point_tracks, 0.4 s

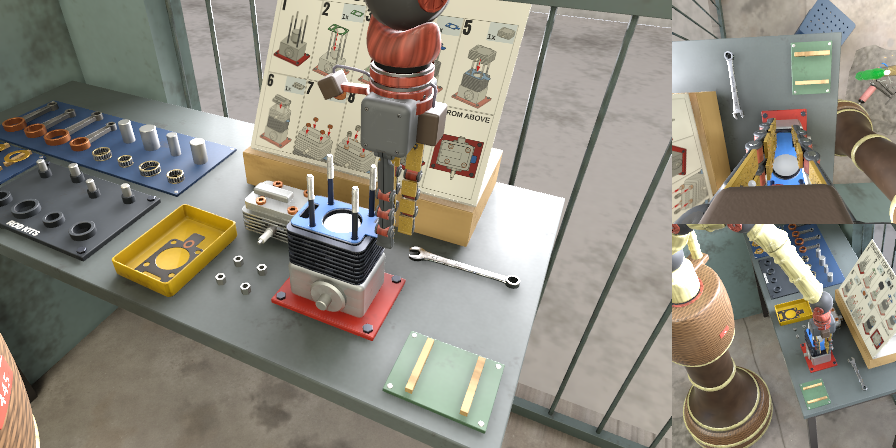R 69 0 625, 2 79 62, -46 56 -69, 24. Camera 542, -1 -78 -62
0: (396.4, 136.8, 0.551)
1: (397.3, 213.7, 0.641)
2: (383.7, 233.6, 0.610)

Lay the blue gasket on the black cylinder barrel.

0: (396.1, 138.1, 0.552)
1: (399.0, 211.8, 0.646)
2: (381.0, 238.2, 0.606)
